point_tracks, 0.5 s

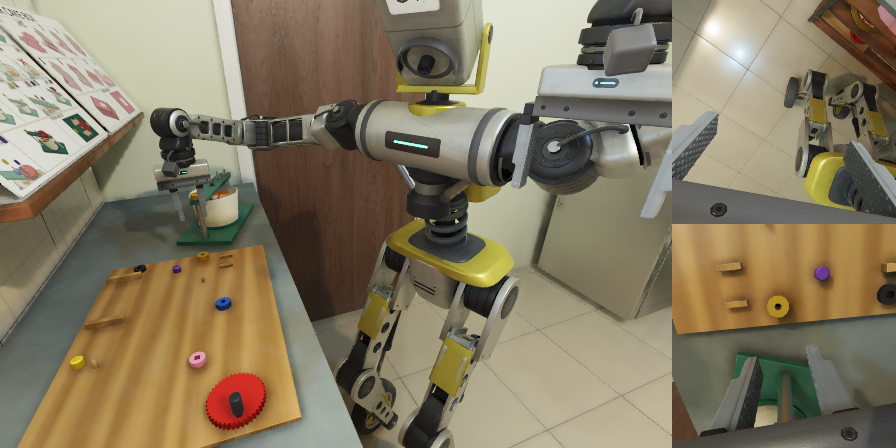R -342 -26 797, 3 90 44, -91 21 -36, 39. L 261 -38 360, 3 90 44, -67 -31 67, 110. Base. Camera 441, -3 -90 -44
0: (179.9, 163.0, 0.744)
1: (204.8, 209.8, 0.808)
2: (178.2, 214.7, 0.786)
10: (616.2, 64.4, 0.307)
11: (515.4, 175.0, 0.403)
12: (657.9, 204.3, 0.316)
base: (0.000, 0.000, 0.000)

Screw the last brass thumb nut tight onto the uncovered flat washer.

0: (183.2, 176.1, 0.743)
1: (206.5, 220.3, 0.815)
2: (182.7, 228.9, 0.776)
10: (616.2, 64.4, 0.307)
11: (515.4, 175.1, 0.403)
12: (657.9, 204.4, 0.316)
